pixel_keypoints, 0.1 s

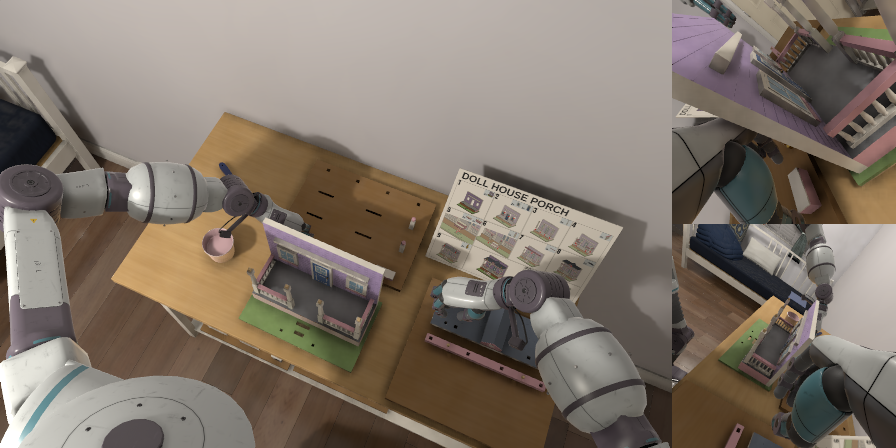R 268 200 1216, 0 45 89, -90 -39 19, 19, tips 21 39 153, 33 78 155, 9 77 154. L -119 17 1516, 16 13 98, -92 -33 19, 48, tips 22 -11 153, 22 -105 154, 8 -55 93. Base. Camera 1441, 0 -45 -89

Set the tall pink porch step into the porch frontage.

R627603500623633501609625499t500500500i500500500 L447501505446502505469516504t500499500i500501500m500500500 B500500500
